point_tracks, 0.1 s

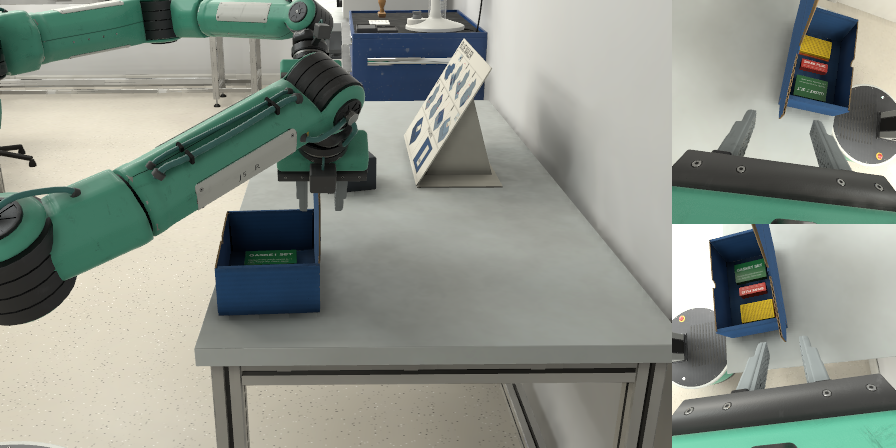R -20 -32 1047, -3 55 84, 100 -1 4, 36. L -44 -178 1409, 3 97 -23, -100 1 -10, 65. Base. Camera 1349, -1 -93 -37
0: (321.5, 142.6, 0.946)
1: (299.3, 199.4, 1.045)
2: (341.1, 199.1, 1.048)
10: (309.5, 63.4, 1.436)
11: (287.5, 124.7, 1.405)
12: (334.3, 124.9, 1.413)
base: (0.000, 0.000, 0.000)

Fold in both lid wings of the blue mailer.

0: (324.1, 140.8, 0.949)
1: (300.8, 197.8, 1.047)
2: (342.5, 197.2, 1.050)
10: (311.7, 63.0, 1.436)
11: (288.6, 124.1, 1.406)
12: (335.6, 124.4, 1.410)
